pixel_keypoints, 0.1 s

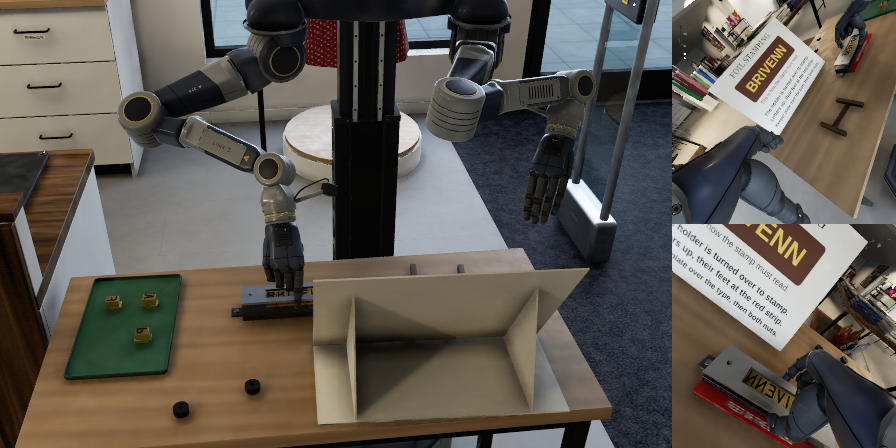R -77 130 1436, 6 84 53, 11 52 -84, 31, tips 15 15 124, 15 77 125, 6 45 63, -10 43 55, -22 42 51. L 406 -45 1488, 0 84 54, 43 -49 76, 96, tips 15 12 123, 21 -106 124, 4 -106 125, -13 -107 122, -28 -104 102. Base. Camera 927, -1 -84 -54

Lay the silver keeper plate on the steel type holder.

R454524501460591497461608506t502512498i501488499m500500500r500499500l500500500 L707386500705446500692486500
